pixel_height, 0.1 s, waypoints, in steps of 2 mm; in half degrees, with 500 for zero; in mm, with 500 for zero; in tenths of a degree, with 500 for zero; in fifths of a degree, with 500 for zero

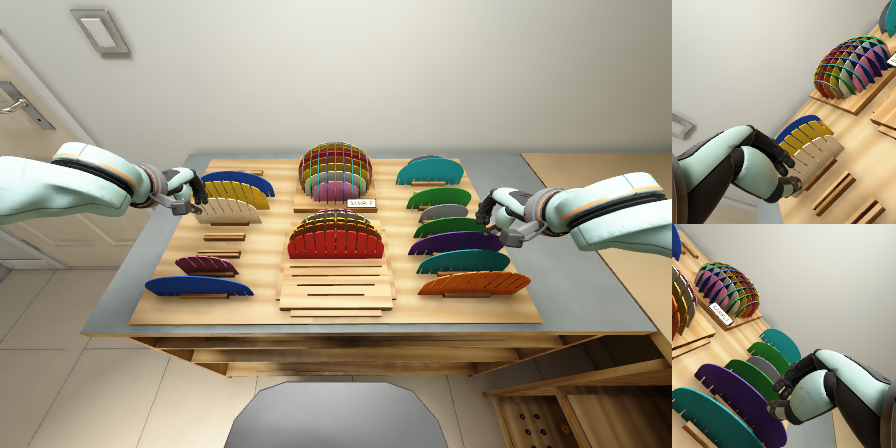R 279 359 286, 0 99 12, 0 -12 99, 10, tips 12 27 105, 18 50 105, 3 49 105. L -273 359 337, 0 99 12, 0 12 -99, 11, tips 12 -26 104, 17 -51 106, 3 -49 106. Base. Head 0 45. Camera 1370, 0 78 62, 100 0 0

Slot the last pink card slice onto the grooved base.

R484224505500500500499t500501499i501500500m500500500 L195203505500500500499t500500500i500501499m500500499 B501500500 E496496
